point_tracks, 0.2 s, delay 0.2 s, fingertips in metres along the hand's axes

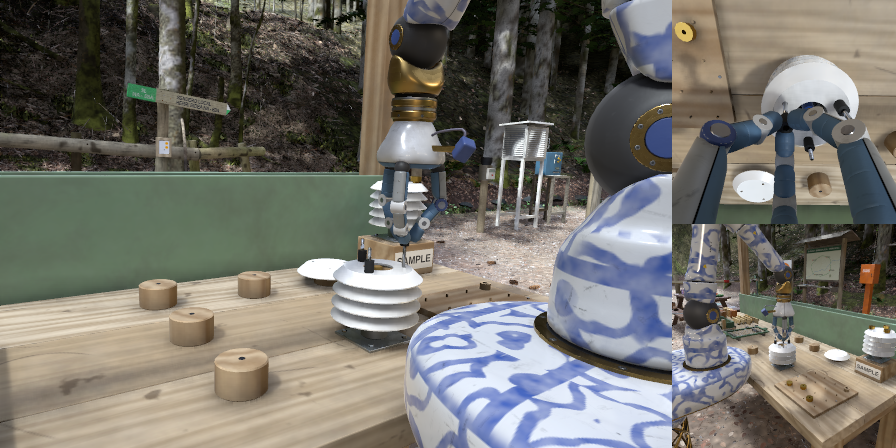R 97 11 669, -4 99 16, -99 -2 -10, 7, tips 0 -10 146, 11 6 146, -9 6 146. Camera 266, 4 -99 -16
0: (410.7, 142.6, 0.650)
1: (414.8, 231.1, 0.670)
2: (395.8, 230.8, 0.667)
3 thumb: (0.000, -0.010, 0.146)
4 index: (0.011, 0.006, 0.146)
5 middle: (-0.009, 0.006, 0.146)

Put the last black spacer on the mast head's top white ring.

0: (410.4, 152.2, 0.651)
1: (412.0, 240.1, 0.672)
2: (397.8, 239.9, 0.670)
3 thumb: (0.000, 0.001, 0.140)
4 index: (-0.005, -0.003, 0.136)
5 middle: (0.006, -0.001, 0.137)
